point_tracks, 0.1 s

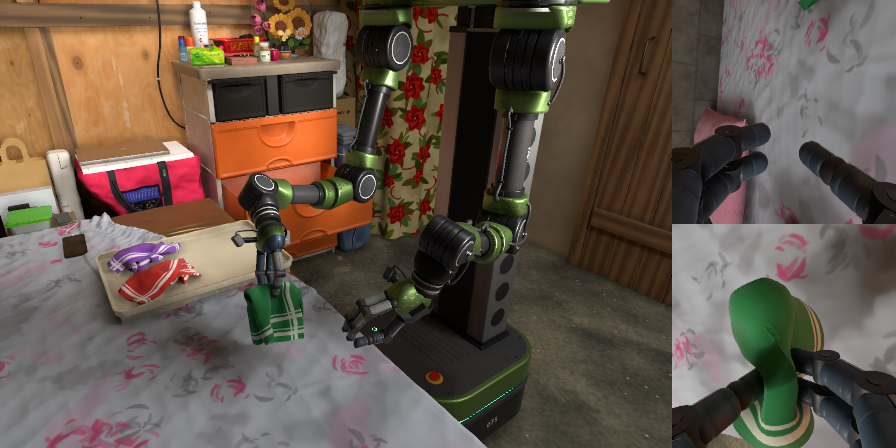R -141 147 1018, 4 100 -5, -50 6 86, 8, tips 0 -16 143, 12 10 146, -12 9 146. L 38 203 841, -83 56 1, 45 65 61, 21, tips 0 20 145, 12 -18 147, -12 -18 147. Base. Camera 1192, 0 -91 -41
0: (269.2, 235.3, 1.023)
1: (273.3, 290.2, 1.006)
2: (268.5, 289.4, 1.030)
3: (0.000, -0.016, 0.143)
4: (0.012, 0.010, 0.146)
5: (-0.012, 0.009, 0.146)
10: (410.3, 297.3, 0.839)
11: (360.4, 339.9, 0.853)
12: (350.8, 328.6, 0.828)
13: (0.000, 0.020, 0.145)
14: (0.012, -0.018, 0.147)
15: (-0.012, -0.018, 0.147)
base: (0.000, 0.000, 0.000)

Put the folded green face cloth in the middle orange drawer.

0: (277.7, 217.1, 1.052)
1: (276.2, 270.2, 1.033)
2: (273.2, 269.9, 1.050)
3: (0.000, 0.008, 0.132)
4: (0.012, -0.011, 0.136)
5: (-0.012, -0.012, 0.135)
10: (410.2, 297.2, 0.839)
11: (360.3, 339.8, 0.853)
12: (350.8, 328.6, 0.828)
15: (-0.012, -0.019, 0.146)
